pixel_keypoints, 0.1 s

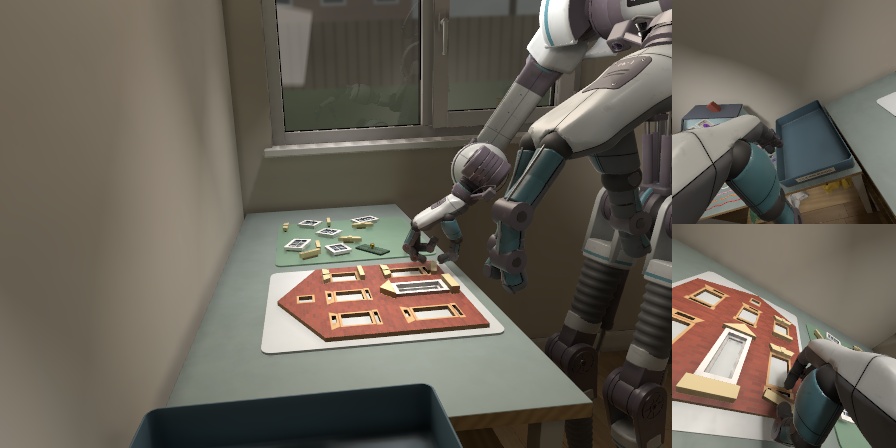R 230 93 1092, 4 96 27, -98 -2 21, 11, tips 24 36 133, 26 80 135, 8 54 93. L 206 23 396, 5 96 26, 95 -12 28, 119, tips 21 13 152, 30 -130 154, 6 -130 154. Base. Camera 418, -5 -96 -26

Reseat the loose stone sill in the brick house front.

R595488502599560502589560501t500500500i500500500m500499500 L748327500 B500500500
